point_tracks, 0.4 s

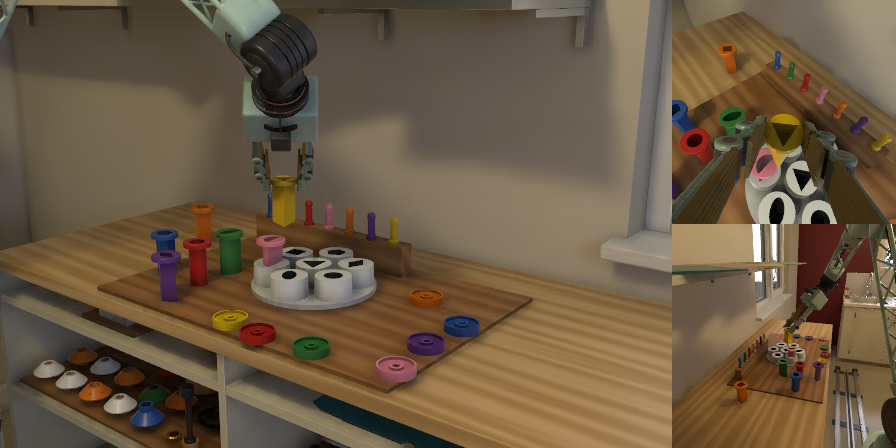R -95 -86 1487, -4 49 87, 100 0 4, 48. Base. Camera 1423, 0 -96 -27
0: (281.2, 137.6, 1.383)
1: (263.8, 175.8, 1.486)
2: (301.4, 175.8, 1.489)
base: (0.000, 0.000, 0.000)

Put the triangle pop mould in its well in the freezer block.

0: (304.6, 169.9, 1.384)
1: (294.6, 205.5, 1.491)
2: (326.7, 205.9, 1.486)
